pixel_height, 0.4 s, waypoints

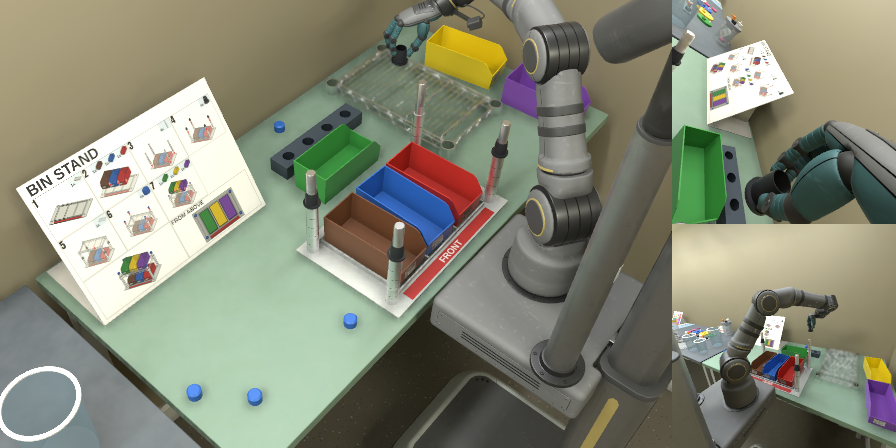R 138 862 1252, -25 97 -2, -96 -25 -11, 19, tips 13 22 104, 17 53 106, 3 53 105. Base. Camera 1146, 1 74 67, 100 -1 0

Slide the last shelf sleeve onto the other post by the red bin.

R424066261499476499485t501514496i500491497m501497499
